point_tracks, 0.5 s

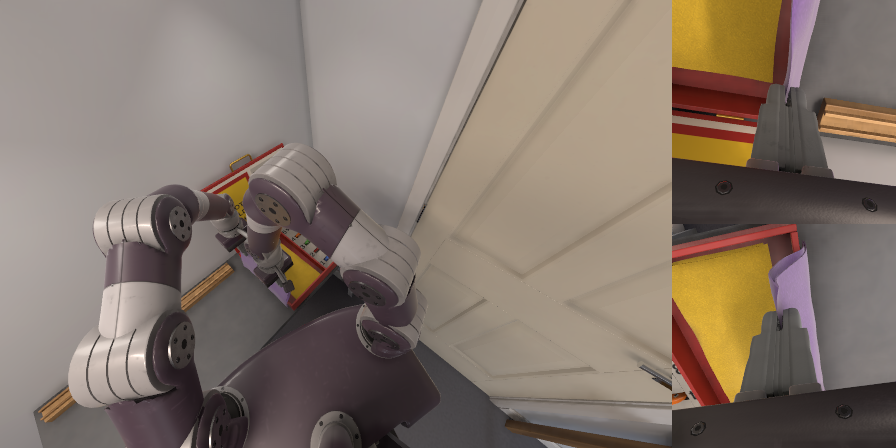R -173 178 699, -1 60 80, -66 60 -46, 2. L -308 91 765, 0 61 79, -65 60 -46, 2. Base. Camera 796, 0 -60 -80
0: (271.3, 262.4, 0.603)
1: (282.4, 277.6, 0.704)
2: (276.8, 282.7, 0.694)
10: (231.9, 229.0, 0.670)
11: (241.9, 251.9, 0.760)
12: (247.4, 247.5, 0.770)
base: (0.000, 0.000, 0.000)

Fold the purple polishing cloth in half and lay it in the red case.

0: (289.4, 255.4, 0.659)
1: (297.5, 270.0, 0.761)
2: (292.3, 274.9, 0.750)
10: (251.1, 225.2, 0.726)
11: (258.4, 246.8, 0.816)
12: (263.5, 242.7, 0.827)
